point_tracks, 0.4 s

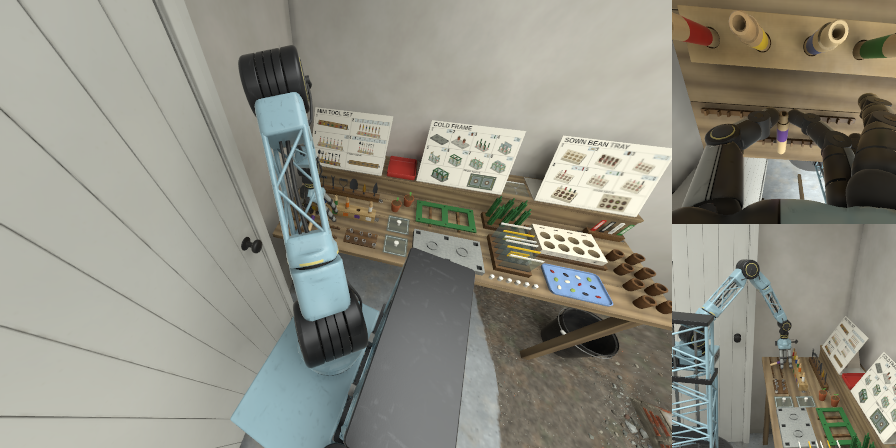R -108 -66 1125, 1 60 80, 97 20 -16, 9, tips 0 -18 176, 30 103 172, 0 14 178, -30 109 169. Base. Head -63 49. Camera 873, 0 -66 -75
0: (311.4, 193.0, 1.029)
1: (310.8, 209.3, 1.127)
2: (316.3, 210.4, 1.123)
3: (0.000, -0.018, 0.176)
4: (0.030, 0.103, 0.172)
5: (0.000, 0.014, 0.178)
6: (-0.030, 0.109, 0.169)
base: (0.000, 0.000, 0.000)
head: (-1.100, 0.851)

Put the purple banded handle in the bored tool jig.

0: (319.9, 193.6, 0.972)
1: (320.7, 201.8, 1.090)
2: (324.6, 202.6, 1.088)
3: (0.000, -0.011, 0.173)
4: (0.030, 0.097, 0.175)
5: (0.000, 0.003, 0.173)
6: (-0.030, 0.098, 0.174)
base: (0.000, 0.000, -0.001)
head: (-1.098, 0.851)
